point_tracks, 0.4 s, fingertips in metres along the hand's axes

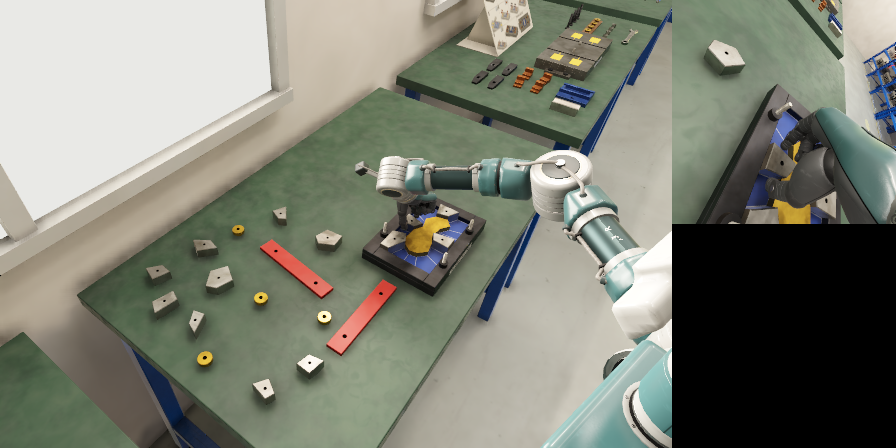R 188 -12 1187, 6 76 65, 63 -53 56, 25, tips 15 19 125, 15 74 126, 6 44 73, -10 40 63, -21 39 59. Base. Camera 1696, 2 -72 -69
0: (412.3, 179.3, 1.109)
1: (405.0, 223.0, 1.174)
2: (414.6, 213.7, 1.199)
3 thumb: (0.015, 0.019, 0.125)
4 index: (0.015, 0.074, 0.126)
5 middle: (0.006, 0.044, 0.073)
6 ring: (-0.010, 0.040, 0.063)
7 little: (-0.021, 0.039, 0.059)
base: (0.000, 0.000, 0.000)

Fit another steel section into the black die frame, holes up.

0: (412.5, 176.5, 1.103)
1: (405.2, 220.6, 1.169)
2: (414.9, 211.3, 1.194)
4 index: (0.015, 0.075, 0.126)
5 middle: (0.006, 0.044, 0.074)
6 ring: (-0.010, 0.041, 0.066)
7 little: (-0.021, 0.040, 0.059)
